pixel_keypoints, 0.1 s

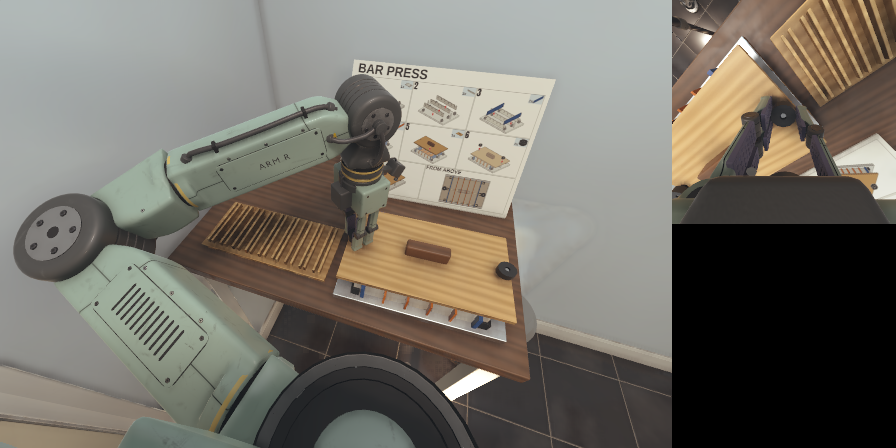R 39 16 538, 0 65 76, -53 -64 55, 30. Base. Head 14 50. Camera 1343, 0 -65 -76

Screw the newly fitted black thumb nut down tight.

R523442500529529490510496507 B500500500
